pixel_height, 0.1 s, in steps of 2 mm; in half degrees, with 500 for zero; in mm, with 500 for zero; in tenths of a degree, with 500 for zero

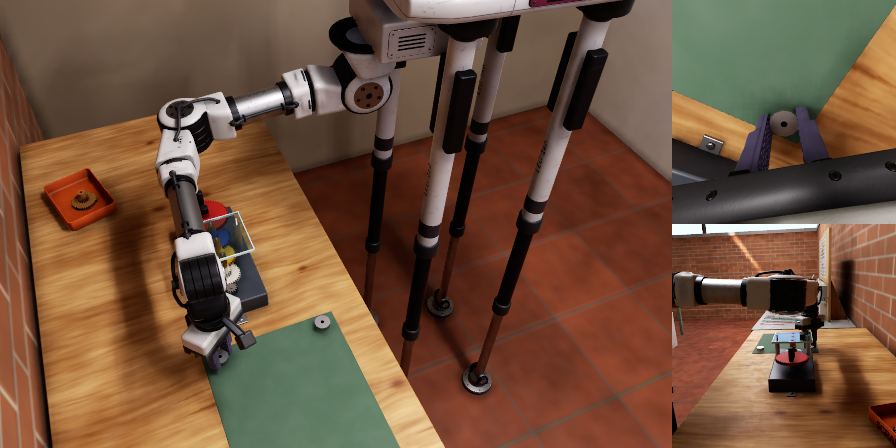R -201 979 598, 0 100 0, -44 0 -90, 27. Base. Camera 1850, 1 73 69, 100 -1 0

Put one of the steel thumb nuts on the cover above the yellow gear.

R218349442500489500474 B500500500
